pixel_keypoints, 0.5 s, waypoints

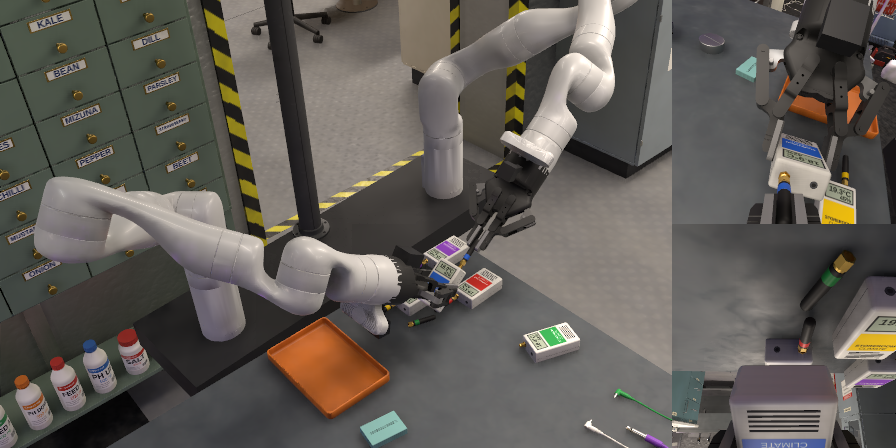R 163 97 1303, 67 9 73, -65 -41 64, 44. L 240 19 1312, -56 83 -5, -77 -50 39, 8. Camera 971, -10 -79 -60

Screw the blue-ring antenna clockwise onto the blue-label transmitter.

R552583500610597503586576498 L682428501640515503646518497
